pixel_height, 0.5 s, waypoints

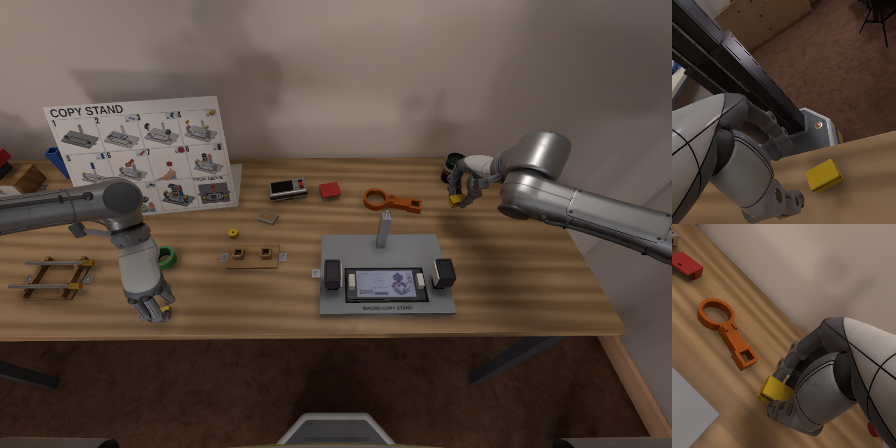R 298 535 502, 1 100 0, -23 0 97, 18, tips 16 35 134, 25 69 135, 7 69 135, -11 46 60. L -373 608 269, 2 100 0, -37 1 93, 43, tips 14 -21 134, 26 -81 135, 7 -80 135, -11 -43 71. Base. Head 0 52. Camera 675, 0 79 62, 100 0 0

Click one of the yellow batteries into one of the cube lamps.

R459208152499457500485t501527490i498485495m499487494r500500500 L154306046500508501499t500500500i499499500m500501500r500500500 B500500500
